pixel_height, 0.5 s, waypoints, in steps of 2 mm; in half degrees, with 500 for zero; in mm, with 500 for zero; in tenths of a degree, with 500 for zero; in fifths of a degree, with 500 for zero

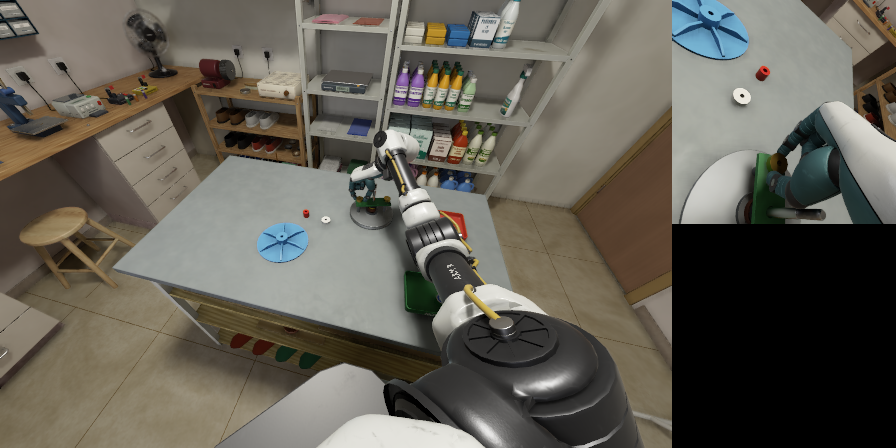R 91 538 637, 1 100 0, -95 1 31, 9, tips 16 29 124, 15 63 125, 7 44 63, -10 43 56, -22 42 51. Base. Head -33 45. Camera 1460, 1 73 69, 100 -1 0

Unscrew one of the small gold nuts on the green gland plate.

R359196462509589492506t500496500i500504500m500500500r500500500l501500500 B500500500
